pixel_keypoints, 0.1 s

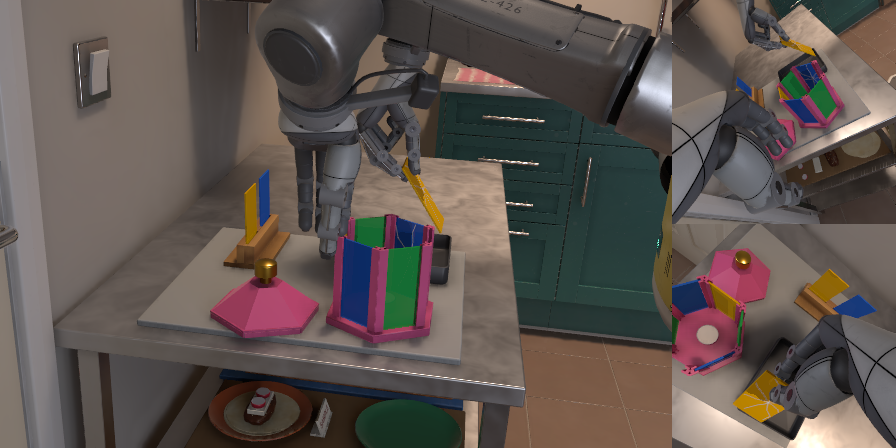R 102 -80 1082, 45 86 22, -88 38 30, 0, tips 17 43 134, 24 57 136, 8 56 135, -11 47 60. L -5 8 746, -4 94 34, -2 34 -94, 42, tips 14 -22 134, 25 -80 135, 6 -80 135, -11 -80 131. Base. Camera 477, 4 -94 -34

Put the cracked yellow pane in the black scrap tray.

R515338549567430542557441543t503526488i498485493m498488493r500499500 L500331500494529497495494503t500500500i500499501 B500500500
